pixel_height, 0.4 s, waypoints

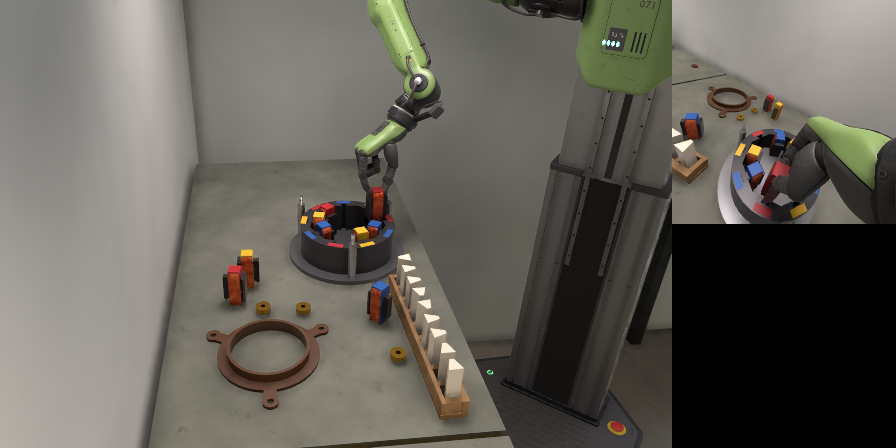R 94 581 1142, 5 97 -23, -97 -1 -25, 6, tips 15 32 124, 15 62 125, 7 44 63, -10 42 56. Base. Camera 725, 1 50 86, 100 -2 0

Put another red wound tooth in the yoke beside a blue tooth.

R376192135500500500494t505538481i508463479m500500500r500500501 B500500500
